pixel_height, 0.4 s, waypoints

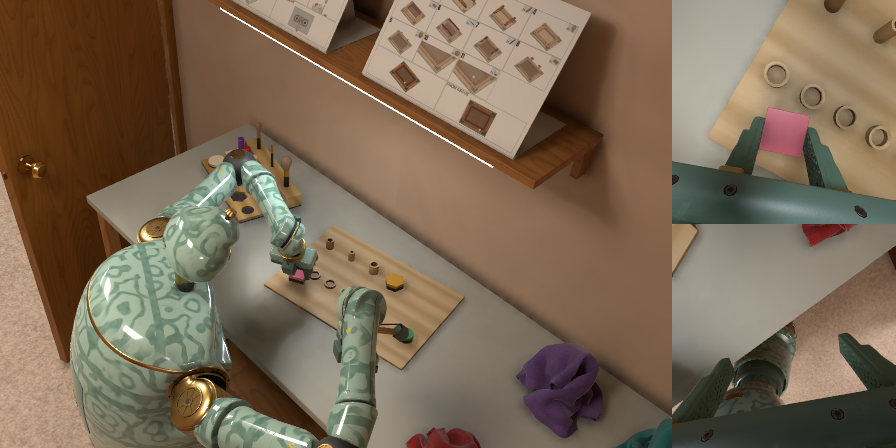R 100 1215 906, 0 100 0, 33 0 -94, 110. L -27 1356 1337, 12 94 33, 95 -1 -32, 41. Base. Camera 1413, 3 66 75, 100 -5 0

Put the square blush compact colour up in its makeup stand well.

R353375199 L291224098500467500490 B500500500
